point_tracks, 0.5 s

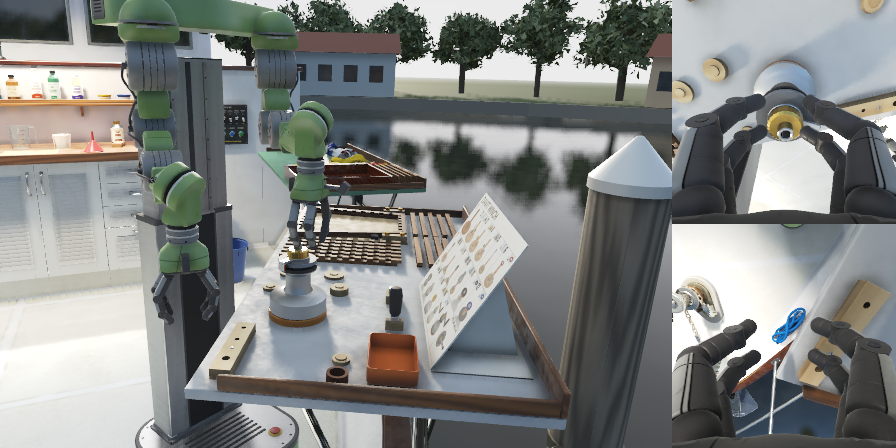R -295 174 1040, -2 96 28, 94 -7 32, 53, tips 18 -34 147, 18 34 147, -18 34 146, -18 -34 147. L -58 32 1170, -2 96 28, -38 25 -89, 35, tips 19 25 146, 18 -26 146, -18 -26 147, -18 26 147. Base. Camera 549, 2 -96 -28
0: (182.9, 253.6, 1.007)
1: (167.3, 312.9, 1.029)
2: (205.2, 308.3, 1.052)
3: (0.018, -0.034, 0.147)
4: (0.018, 0.034, 0.147)
5: (-0.018, 0.034, 0.146)
6: (-0.018, -0.034, 0.147)
10: (309.4, 184.8, 1.137)
11: (303.6, 240.9, 1.146)
12: (314.0, 234.1, 1.195)
13: (0.019, 0.025, 0.146)
14: (0.018, -0.026, 0.146)
15: (-0.018, -0.026, 0.147)
16: (-0.018, 0.026, 0.147)
base: (0.000, 0.000, 0.000)

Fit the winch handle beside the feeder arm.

0: (182.9, 253.6, 1.007)
1: (167.2, 312.9, 1.029)
2: (205.3, 308.2, 1.052)
6: (-0.018, -0.035, 0.146)
10: (339.1, 195.4, 1.146)
11: (342.3, 250.8, 1.158)
12: (333.7, 243.8, 1.203)
13: (0.019, 0.024, 0.146)
14: (0.018, -0.024, 0.146)
15: (-0.018, -0.024, 0.146)
16: (-0.018, 0.024, 0.146)
